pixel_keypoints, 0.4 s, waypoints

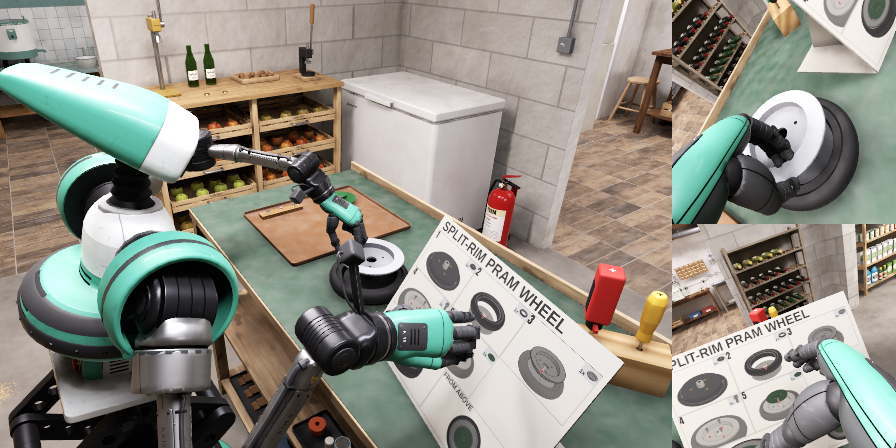R 137 140 710, 23 11 97, 97 3 -24, 96, tips 15 -12 123, 21 106 124, 4 106 125, -13 107 122, -28 104 102. L 22 60 1168, 0 88 48, -97 -12 23, 18, tips 16 -32 124, 24 -65 125, 7 -65 125, -10 -43 56, -22 -42 51. Base. Camera 1523, 0 -88 -48

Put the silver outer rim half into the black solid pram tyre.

R586652500 L507477503503542502511543505t504464482i496519493m498520490r500501500l501501501 B500500500
